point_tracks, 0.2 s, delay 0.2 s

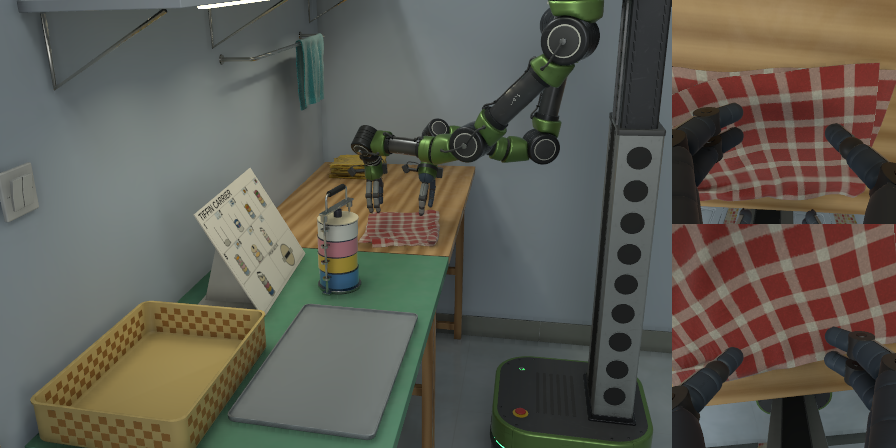R 282 -56 2272, -5 93 36, 30 -33 89, 70, tips 0 -45 145, 12 43 147, -12 43 147. L 134 -65 2306, 11 94 31, 27 -33 91, 70, tips 0 45 145, 12 -43 147, -12 -43 146. Base. Camera 787, -4 -94 -33
0: (427.1, 169.1, 2.229)
1: (420.7, 209.7, 2.232)
2: (426.2, 201.0, 2.313)
3: (0.000, -0.045, 0.145)
4: (0.012, 0.043, 0.147)
5: (-0.012, 0.043, 0.147)
10: (373.0, 167.0, 2.269)
11: (379.5, 198.8, 2.347)
12: (373.4, 207.3, 2.266)
13: (0.000, 0.045, 0.145)
14: (0.012, -0.043, 0.147)
15: (-0.012, -0.043, 0.146)
base: (0.000, 0.000, 0.000)

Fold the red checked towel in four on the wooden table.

0: (426.7, 169.2, 2.228)
1: (420.3, 209.8, 2.230)
2: (426.3, 201.4, 2.310)
10: (372.7, 167.0, 2.272)
11: (379.0, 198.7, 2.350)
12: (373.3, 207.2, 2.268)
